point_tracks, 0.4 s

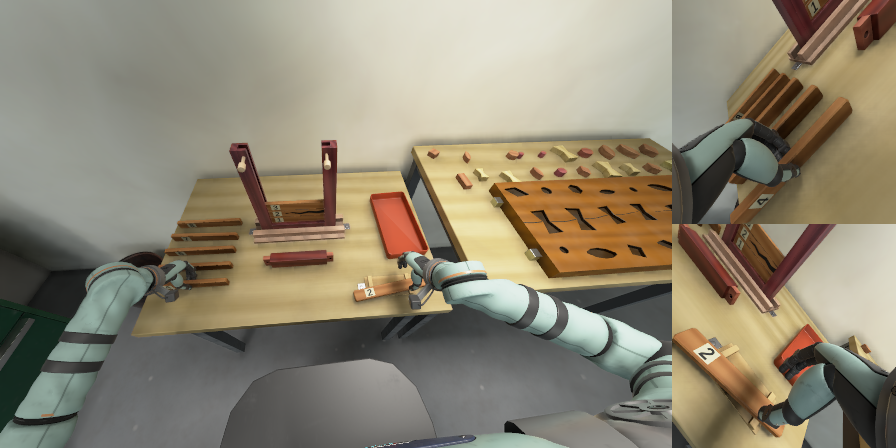R 185 135 584, -2 60 80, -22 -78 58, 49, tips 13 8 104, 18 70 105, 4 70 106. L -407 166 624, 1 67 74, 3 74 -67, 7, tips 13 -30 105, 19 -50 104, 4 -50 102. Base. Camera 1345, 2 -60 -80
0: (420.9, 251.9, 0.488)
1: (411.6, 287.4, 0.563)
2: (400.9, 263.2, 0.604)
3: (0.013, 0.008, 0.104)
4: (0.018, 0.070, 0.105)
5: (0.004, 0.070, 0.106)
10: (164.2, 258.3, 0.536)
11: (186.8, 286.9, 0.615)
12: (190.8, 278.0, 0.634)
13: (0.013, -0.030, 0.105)
14: (0.019, -0.050, 0.104)
15: (0.004, -0.050, 0.102)
base: (0.000, 0.000, 0.000)

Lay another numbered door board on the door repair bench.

0: (420.9, 251.9, 0.488)
1: (411.6, 287.4, 0.563)
2: (400.9, 263.3, 0.603)
3: (0.012, 0.008, 0.104)
10: (164.3, 258.3, 0.535)
11: (186.7, 287.4, 0.614)
12: (191.1, 277.5, 0.634)
13: (0.013, -0.029, 0.105)
14: (0.019, -0.053, 0.104)
15: (0.004, -0.052, 0.102)
